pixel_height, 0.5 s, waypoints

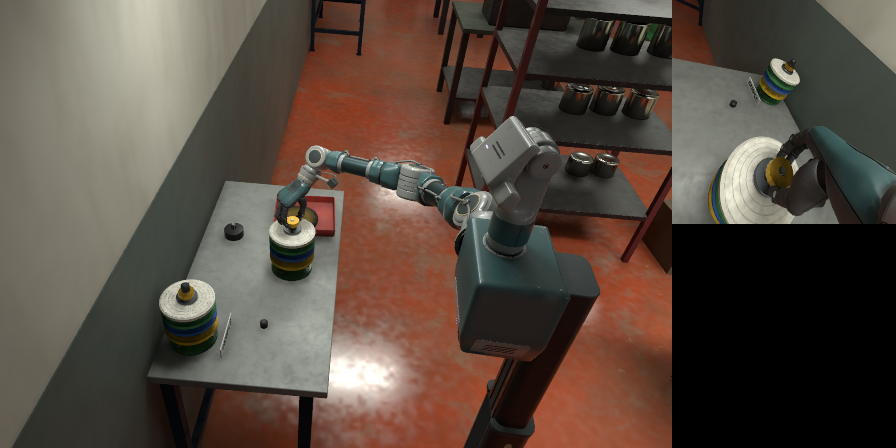R -74 1043 1295, 0 100 0, -82 0 -57, 33, tips 14 22 124, 24 71 126, 6 70 125, -10 43 56, -22 42 51. Base. Camera 1246, 4 63 78, 100 -6 0

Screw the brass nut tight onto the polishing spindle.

R291221198501544500485t503525493i498486497m500489496r499500500l501499501
